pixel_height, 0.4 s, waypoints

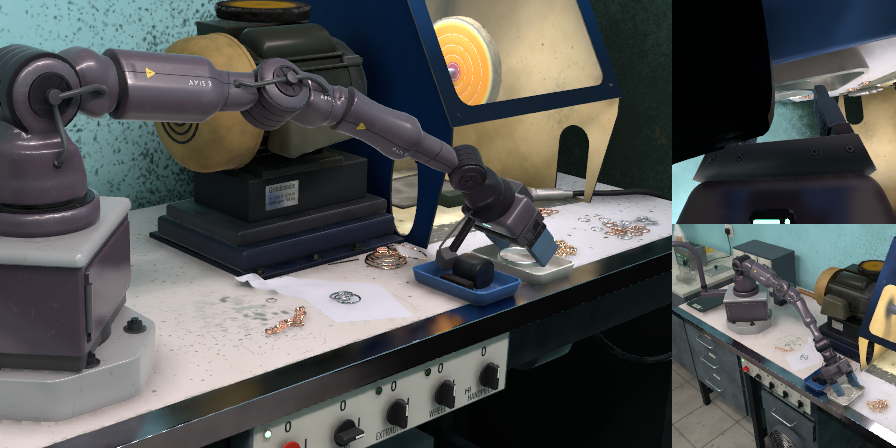R 286 489 1495, 57 71 42, -60 0 80, 67. Camera 528, 1 30 95, 100 -3 0

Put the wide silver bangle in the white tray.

R524251028500499500495
